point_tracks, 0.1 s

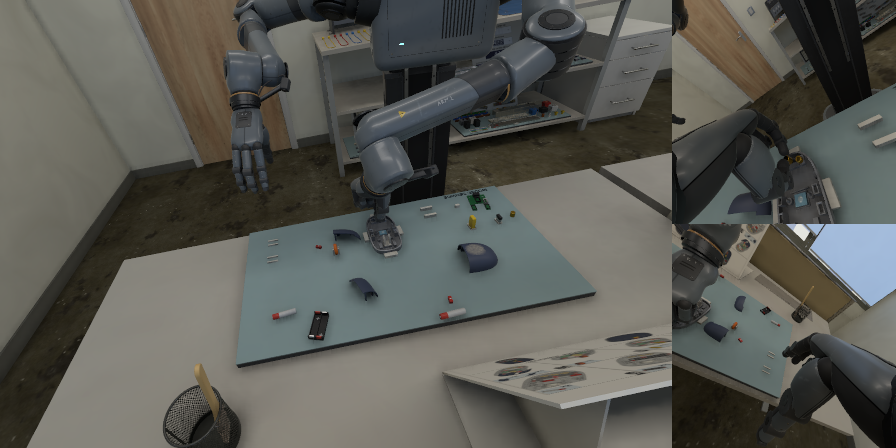R -163 -120 744, 14 76 63, -3 64 -77, 96, tips 17 -13 122, 29 106 123, 6 107 125, -18 107 121. L 90 -23 753, 12 73 67, 33 61 -72, 0, tips 17 -34 107, 25 -54 109, 6 -45 65, -13 -42 58. Base. Camera 1259, -14 -76 -63
0: (247.4, 119.7, 0.668)
1: (268.4, 158.0, 0.788)
2: (258.2, 184.5, 0.699)
3: (0.017, -0.013, 0.122)
4: (0.029, 0.106, 0.123)
5: (0.006, 0.107, 0.125)
6: (-0.018, 0.107, 0.121)
10: (371.7, 169.3, 0.673)
11: (376.0, 215.6, 0.746)
12: (372.4, 210.5, 0.761)
13: (0.017, -0.034, 0.107)
14: (0.025, -0.054, 0.109)
15: (0.006, -0.045, 0.065)
16: (-0.013, -0.042, 0.058)
base: (0.000, 0.000, 0.000)

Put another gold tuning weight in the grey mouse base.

0: (247.6, 119.7, 0.668)
1: (268.4, 158.0, 0.788)
2: (258.3, 184.4, 0.699)
10: (372.2, 169.2, 0.673)
11: (376.3, 215.6, 0.746)
12: (372.7, 210.5, 0.761)
13: (0.018, -0.038, 0.105)
14: (0.025, -0.051, 0.107)
15: (0.006, -0.044, 0.066)
